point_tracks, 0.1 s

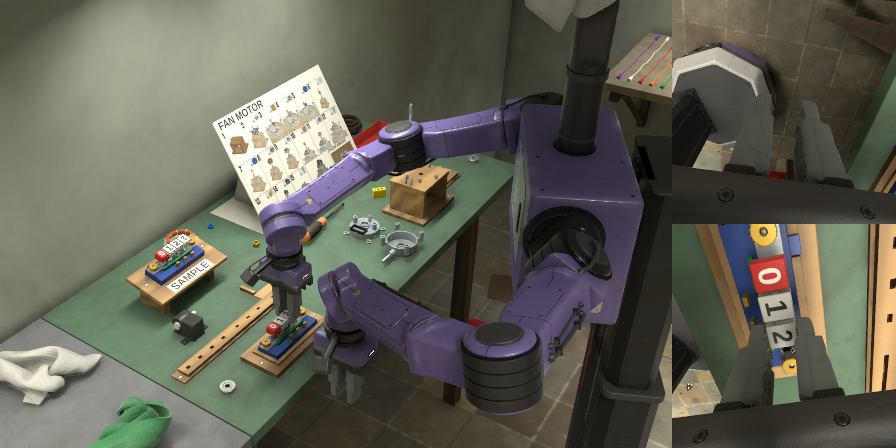R -96 173 1597, 1 83 55, -82 -31 48, 22. L 17 278 1344, 1 83 56, -82 -31 48, 22. Base. Camera 1916, -1 -83 -55
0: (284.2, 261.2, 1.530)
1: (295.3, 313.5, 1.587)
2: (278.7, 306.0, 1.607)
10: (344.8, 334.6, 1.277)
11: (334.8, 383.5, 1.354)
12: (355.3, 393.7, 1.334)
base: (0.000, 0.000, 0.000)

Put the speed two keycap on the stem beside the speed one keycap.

0: (284.1, 261.2, 1.530)
1: (290.9, 311.6, 1.592)
2: (283.0, 307.9, 1.601)
